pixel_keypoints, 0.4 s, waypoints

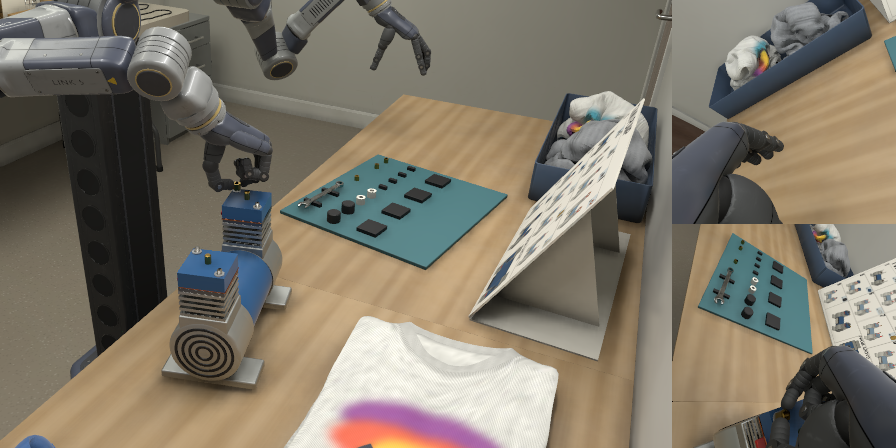R -143 -49 999, -6 87 49, 81 -25 54, 3, tips 19 33 106, 19 58 107, 6 44 70, -10 40 63, -22 40 57. L 149 -369 1606, -5 87 49, -99 -11 11, 96, tips 15 12 123, 21 -106 124, 4 -106 125, -13 -107 122, -28 -104 102. Base. Camera 1425, 5 -87 -49

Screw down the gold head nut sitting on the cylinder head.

R401334500398451501408447499t489501500i510498500m500500500r500500500l500500500 L566189500 B500500500
